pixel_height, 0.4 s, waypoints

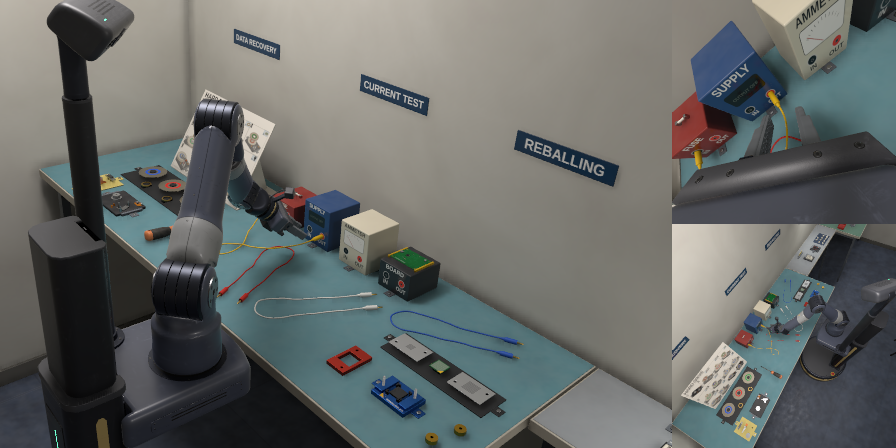R -43 928 1741, 65 65 38, 37 17 -91, 34. Base. Camera 1018, 3 46 89, 100 -6 0

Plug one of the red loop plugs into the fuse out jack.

R286235090517560517500 B500500500
